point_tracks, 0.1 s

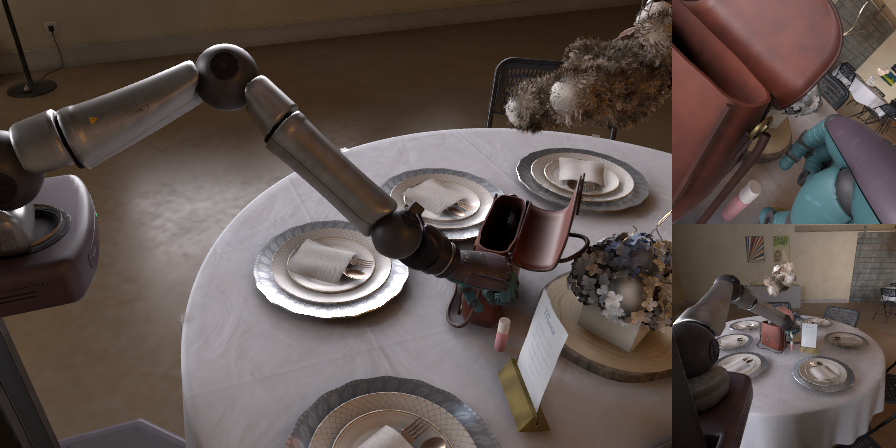R 269 132 986, 34 76 56, 94 -27 -21, 25, tips 15 19 125, 15 74 126, 6 43 75, -10 40 66, -21 39 60. Camera 788, -1 -82 -57
0: (479.5, 249.1, 0.920)
1: (480.9, 304.1, 0.991)
2: (507.2, 297.8, 0.982)
3: (0.015, 0.019, 0.125)
4: (0.015, 0.074, 0.126)
5: (0.006, 0.043, 0.075)
6: (-0.010, 0.040, 0.066)
7: (-0.021, 0.039, 0.060)

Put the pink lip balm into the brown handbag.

0: (480.1, 250.0, 0.922)
1: (481.4, 304.9, 0.993)
2: (507.8, 298.6, 0.984)
7: (-0.021, 0.038, 0.060)
